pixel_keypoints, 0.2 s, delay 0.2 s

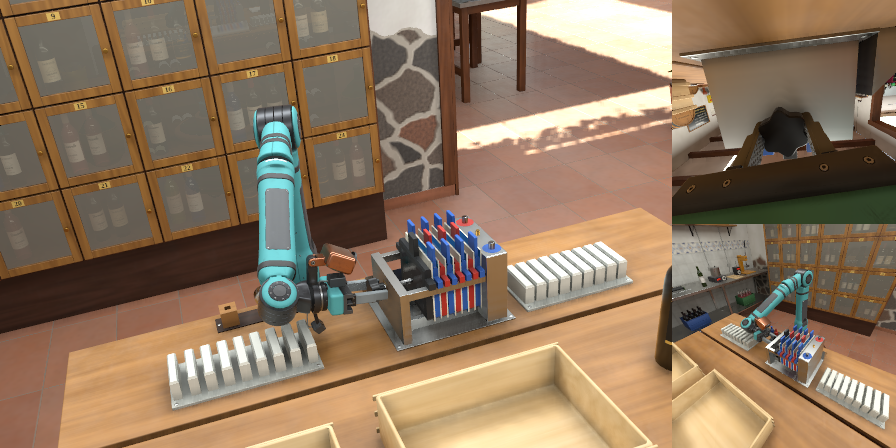R 92 145 1498, 97 -9 24, -26 -31 92, 50. Base. Camera 1829, -12 -88 -46

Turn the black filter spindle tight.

R490613494545614518537576484 B500500500
